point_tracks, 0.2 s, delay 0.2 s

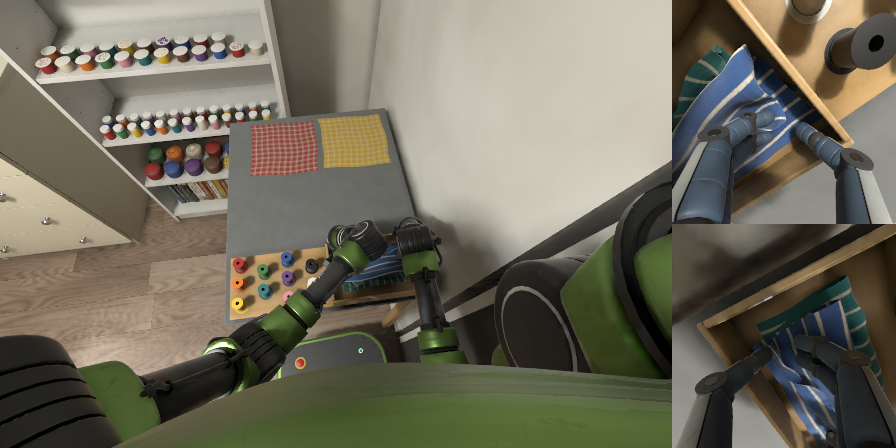R 206 78 925, 3 43 90, -21 88 -42, 23, tips 0 -21 146, 12 19 147, -12 19 147. L 19 98 917, 0 44 90, -77 -57 28, 22, tips 0 21 145, 12 -19 147, -12 -18 146. Base. Camera 907, 0 -44 -90
0: (409.0, 232.4, 0.817)
1: (402.5, 241.8, 0.934)
2: (400.8, 254.5, 0.916)
3: (0.000, -0.021, 0.146)
4: (0.012, 0.019, 0.147)
5: (-0.012, 0.019, 0.147)
10: (342.0, 239.6, 0.809)
11: (335.9, 250.8, 0.922)
12: (346.7, 259.0, 0.911)
13: (0.000, 0.021, 0.145)
14: (0.012, -0.019, 0.147)
15: (-0.012, -0.018, 0.146)
base: (0.000, 0.000, 0.000)

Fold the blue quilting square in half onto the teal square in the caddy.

0: (409.8, 230.8, 0.807)
1: (403.3, 239.2, 0.926)
2: (401.3, 254.6, 0.905)
3: (0.000, -0.024, 0.146)
4: (0.012, 0.024, 0.147)
5: (-0.012, 0.024, 0.147)
10: (341.9, 238.1, 0.800)
11: (334.5, 248.7, 0.915)
12: (347.9, 258.9, 0.900)
13: (0.000, 0.025, 0.145)
14: (0.012, -0.024, 0.147)
15: (-0.012, -0.024, 0.146)
